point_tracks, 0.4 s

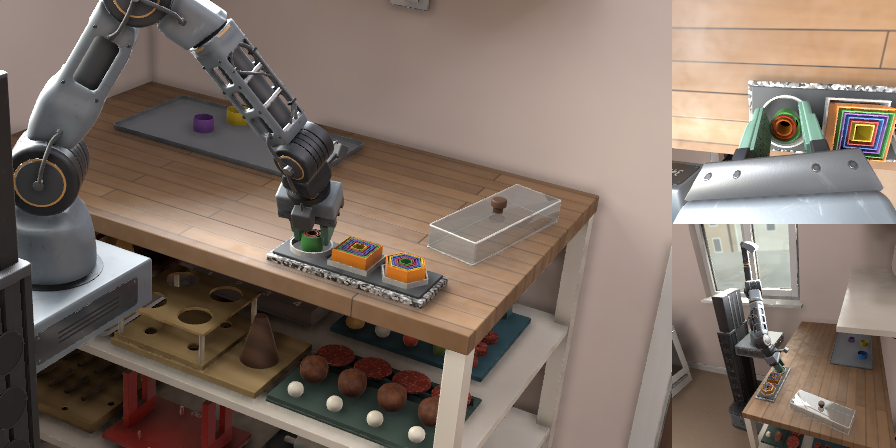R -36 10 1813, 7 62 78, 96 18 -23, 36. Base. Camera 827, 7 -90 -42
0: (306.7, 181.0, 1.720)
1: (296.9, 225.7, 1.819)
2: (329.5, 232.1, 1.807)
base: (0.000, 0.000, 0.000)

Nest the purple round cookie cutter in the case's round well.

0: (306.7, 181.6, 1.720)
1: (292.5, 225.5, 1.822)
2: (333.9, 233.6, 1.805)
